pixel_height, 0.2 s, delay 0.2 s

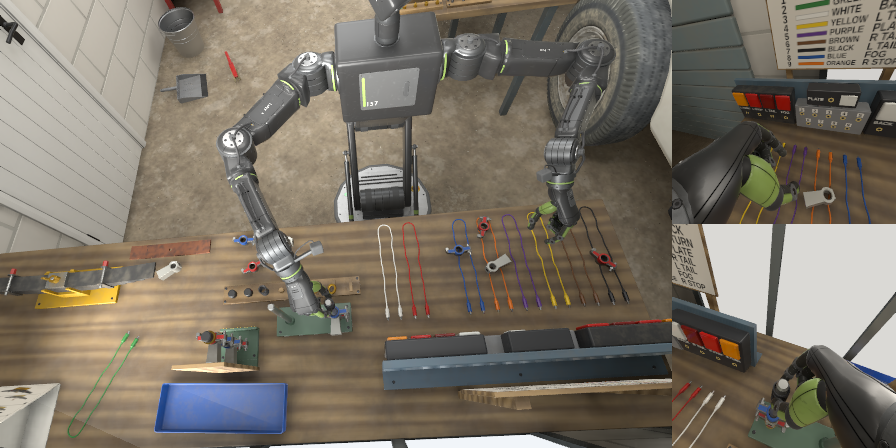R -120 937 192, 44 90 3, 5 0 -100, 11, tips 15 30 124, 16 66 125, 7 45 63, -10 42 56, -22 42 51. L 454 952 372, -37 89 -28, -61 0 79, 24, tips 15 -20 124, 15 -74 125, 7 -43 74, -10 -41 65, -21 -40 59. Base. Camera 1167, -10 91 41, 99 11 0

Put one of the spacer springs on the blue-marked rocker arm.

R330307161500500500489t501507498i501492498m500500500r500500500l501499501 L539232215500500500501t500500500m500500500r500500500l500500500 B500500500
